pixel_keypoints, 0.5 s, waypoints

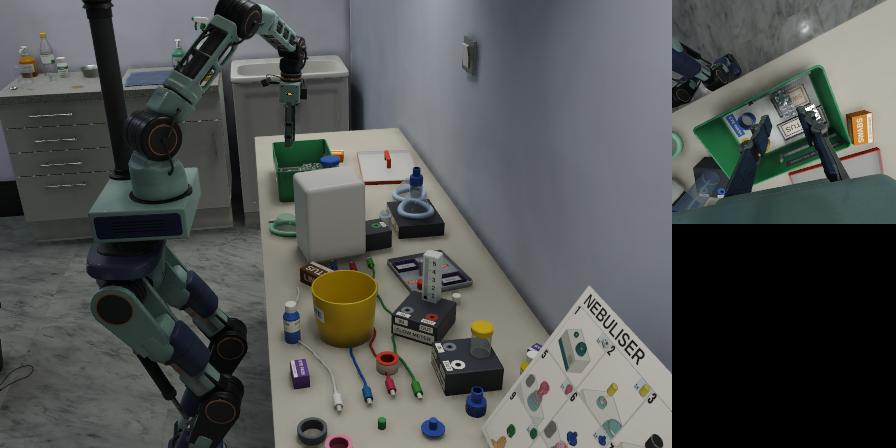R -145 -272 2074, -5 89 45, 5 -44 89, 47. Base. Camera 793, -2 -90 -43

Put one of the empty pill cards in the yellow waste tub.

R451318503453378503452368502 B500501500
